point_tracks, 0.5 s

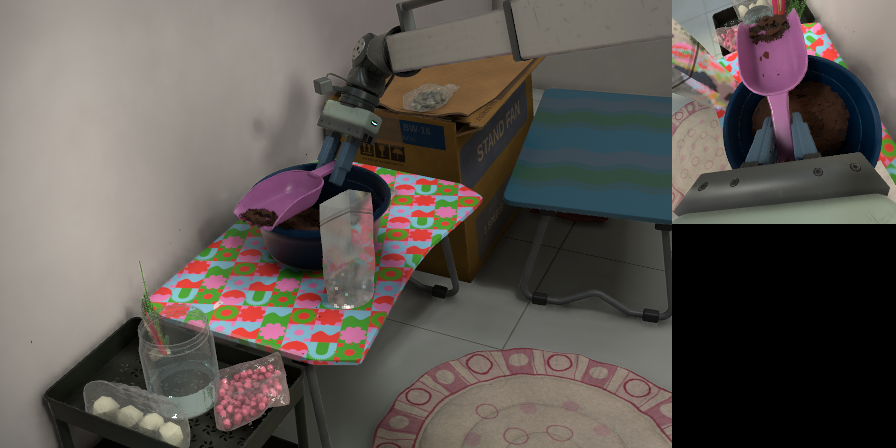R -11 -84 1522, -36 93 0, -76 -30 57, 25. Camera 1120, -6 -86 -51
0: (353.7, 109.2, 1.522)
1: (338.4, 177.5, 1.509)
2: (318.8, 170.7, 1.535)

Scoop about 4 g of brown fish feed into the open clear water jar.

0: (309.1, 132.3, 1.457)
1: (291.6, 202.8, 1.447)
2: (281.2, 199.7, 1.458)
